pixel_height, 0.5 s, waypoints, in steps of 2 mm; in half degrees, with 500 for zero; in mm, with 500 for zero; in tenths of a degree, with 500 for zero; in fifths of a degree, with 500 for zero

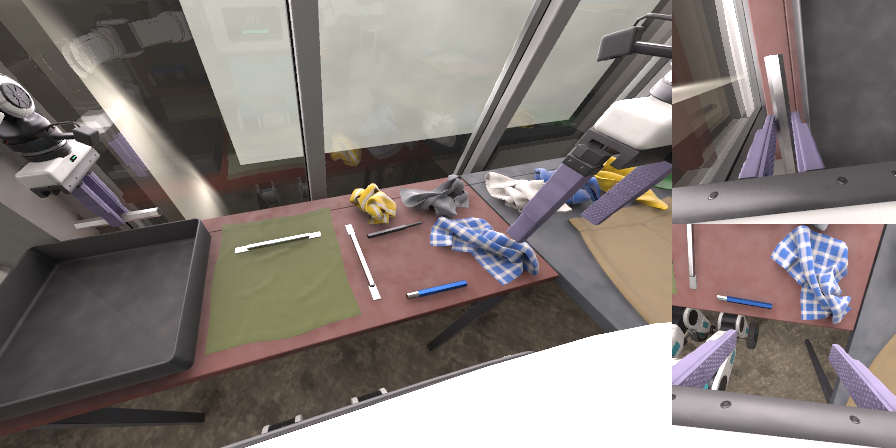R 327 246 218, 0 100 0, 97 0 25, 128. L -513 385 361, 1 100 -1, 26 -1 -96, 21. Base. Head -14 49. Camera 1269, 0 75 66, 100 0 0

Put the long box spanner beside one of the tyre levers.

R558222512 L131208455500501500479 B500500500
